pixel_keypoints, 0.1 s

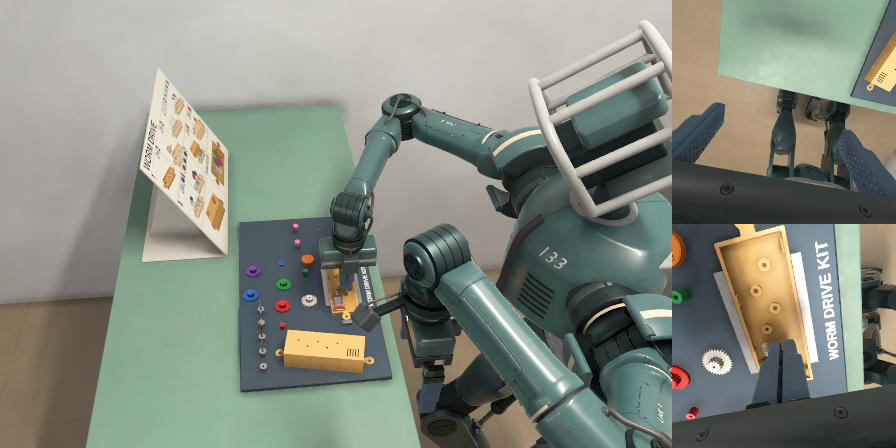R 21 128 1369, -3 75 66, 99 -6 11, 1. L 110 192 876, -2 75 66, -11 -66 74, 110. Base. Camera 1047, 2 -75 -66

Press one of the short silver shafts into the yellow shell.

R511528501505590501512589501 L589622500569654500589772500 B500500500
